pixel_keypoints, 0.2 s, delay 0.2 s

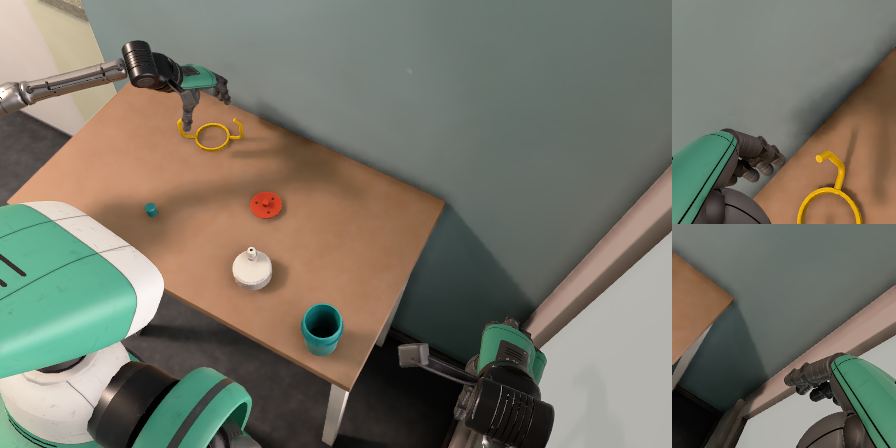R 185 192 741, -5 51 86, 48 -74 47, 96, tips 15 -12 123, 21 106 124, 4 106 125, -13 107 122, -28 104 102. L -275 -238 1204, -6 51 86, -66 63 -42, 92, tips 15 6 124, 21 -101 125, 4 -100 125, -12 -101 122, -28 -100 104. Base. Camera 1856, 5 -51 -86

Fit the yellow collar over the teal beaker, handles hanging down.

R668671500 L362271503349357502391311504t500500500i500500500r500500500 B500500500
